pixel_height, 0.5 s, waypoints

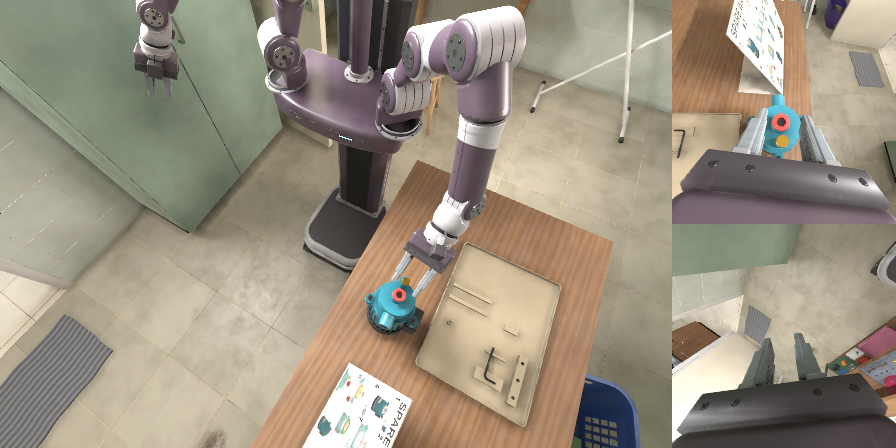R -513 584 709, -41 91 -13, 90 42 11, 30. L 143 690 190, -44 71 -56, -78 1 63, 46. Base. Camera 1004, -3 89 45, 100 3 0

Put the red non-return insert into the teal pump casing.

R159092420500500500500 L425255390500500500500 B500500500
